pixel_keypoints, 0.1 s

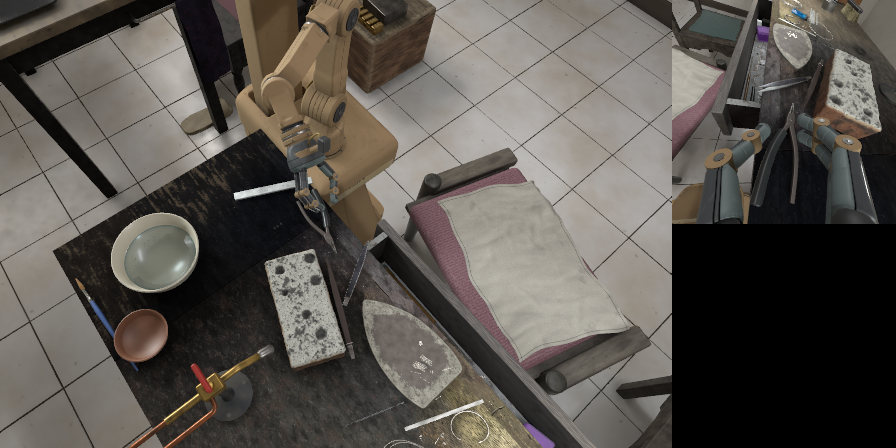R -21 -44 863, 39 91 15, -73 41 -54, 27, tips 0 -21 122, 10 20 123, -10 20 123. Camera 824, 3 -43 -90

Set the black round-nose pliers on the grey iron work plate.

R472383520495467510482473521t500511497i500491498m500491498
